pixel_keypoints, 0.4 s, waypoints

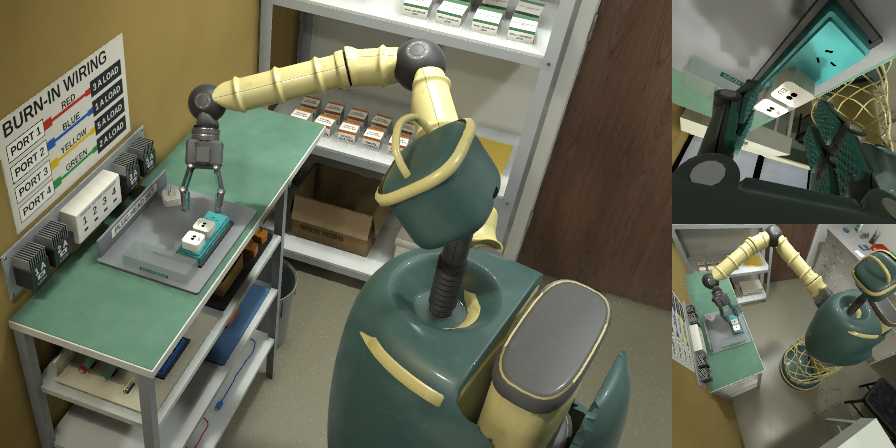R -304 -42 1757, -6 100 2, 99 6 9, 58. Base. Camera 1203, 9 -77 -63

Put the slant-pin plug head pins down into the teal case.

R353384484342464500375456512 B500500500
